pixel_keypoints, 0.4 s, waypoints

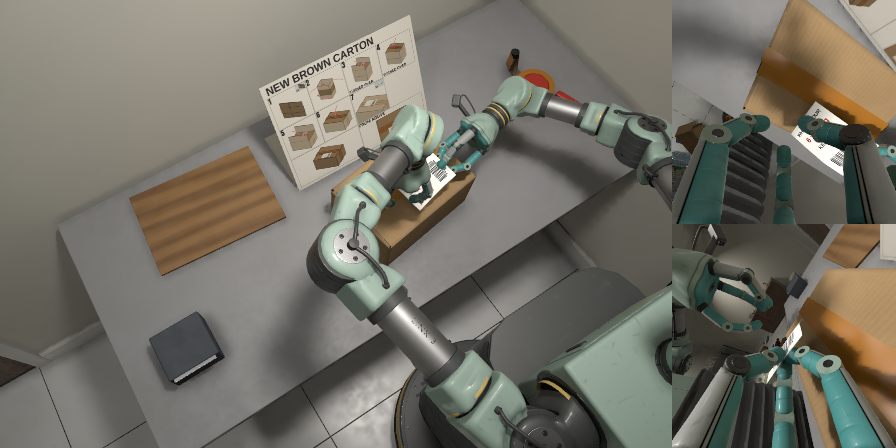R 241 -134 1198, -74 67 -9, 14 28 95, 0, tips 0 -8 147, 6 4 146, -6 4 146. L 138 -64 1133, 0 40 91, -19 -90 40, 37, tips 0 27 146, 23 -13 146, -23 -13 147. Base. Camera 1252, 0 -40 -92

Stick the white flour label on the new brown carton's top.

R636374522599425525599429525t500509496i491494494m510494494 L580417549569438545577475544t500500500i500500500m500500500 B500500500
